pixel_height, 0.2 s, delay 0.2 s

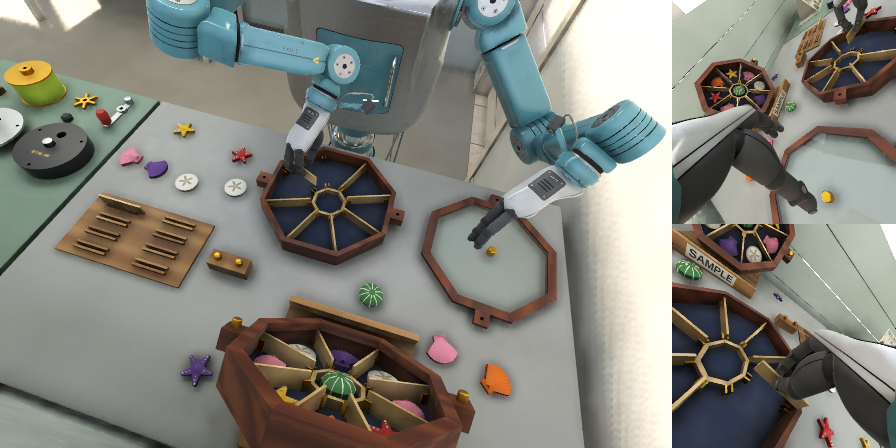R -32 559 502, -5 100 -7, -62 -9 -78, 0, tips 15 40 124, 20 54 125, 4 54 126. L 336 496 329, 0 100 0, 87 0 50, 96, tips 15 12 123, 21 -106 124, 4 -106 125. Base. Camera 629, 6 84 54, 100 -7 0

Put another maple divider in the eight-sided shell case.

R303169067503496500501t501516494i500491497m500495498 L498225132
